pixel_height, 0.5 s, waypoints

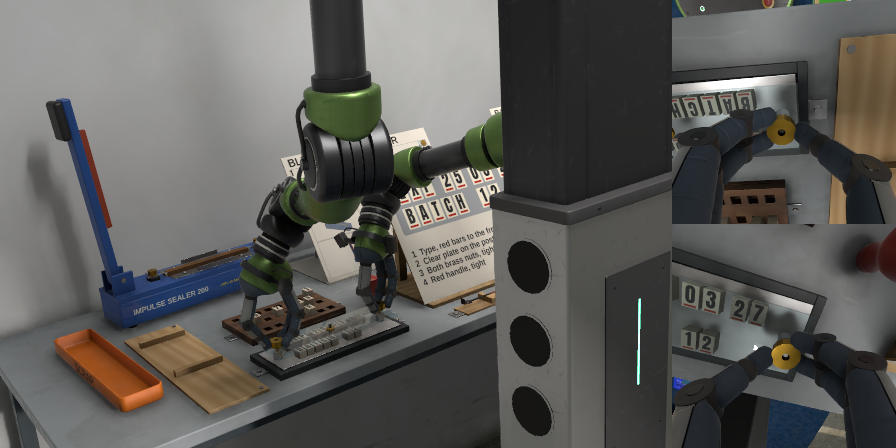R 29 559 1390, 1 100 1, 54 -1 84, 14, tips 0 -17 145, 12 14 146, -12 15 146. L -155 558 1260, 2 100 -1, -91 2 -42, 14, tips 0 16 145, 12 -15 146, -12 -15 146. Base. Camera 605, -2 28 96, 100 9 0

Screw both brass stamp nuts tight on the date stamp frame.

R377300047500632501486t500511496i500493497m500490496 L274336048502634501486t500488495i500507498m500509497 B500500500
